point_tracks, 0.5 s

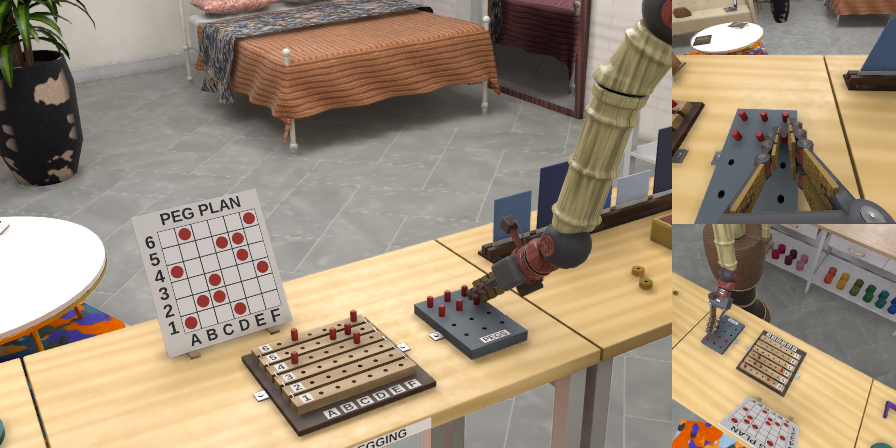R 277 131 1606, -37 35 86, 84 -26 47, 11. Camera 851, -5 -91 -41
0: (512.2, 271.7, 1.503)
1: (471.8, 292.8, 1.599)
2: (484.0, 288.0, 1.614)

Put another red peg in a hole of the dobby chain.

0: (509.5, 251.0, 1.480)
1: (470.5, 273.0, 1.578)
2: (478.4, 269.9, 1.587)
